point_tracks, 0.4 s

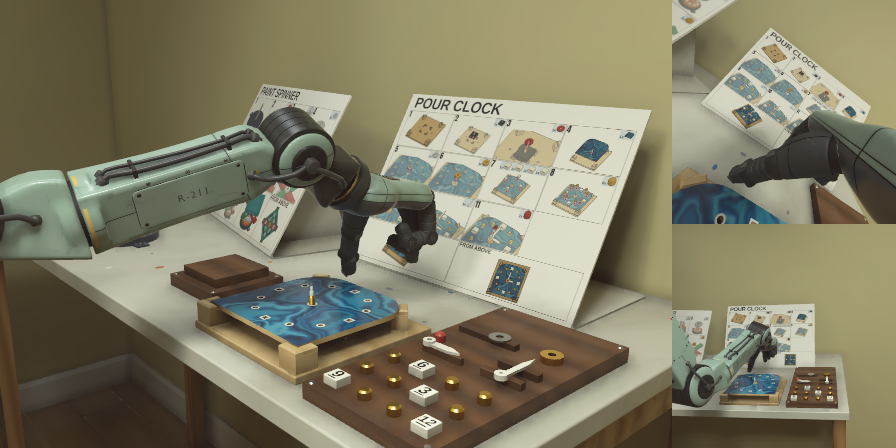R 86 52 948, 23 86 46, 72 -47 51, 31, tips 77 14 143, 25 83 150, 8 46 98, -13 46 74. Camera 1164, 0 -97 -24
0: (381.0, 182.4, 0.892)
1: (386.0, 271.3, 0.935)
2: (412.0, 252.1, 0.961)
3: (0.077, 0.014, 0.143)
4: (0.025, 0.083, 0.150)
5: (0.008, 0.046, 0.098)
6: (-0.013, 0.046, 0.074)

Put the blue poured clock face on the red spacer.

0: (381.1, 181.9, 0.893)
1: (371.3, 281.2, 0.922)
2: (424.9, 242.5, 0.975)
3: (0.015, -0.019, 0.145)
4: (0.020, 0.125, 0.148)
5: (0.008, 0.052, 0.090)
6: (-0.013, 0.048, 0.080)
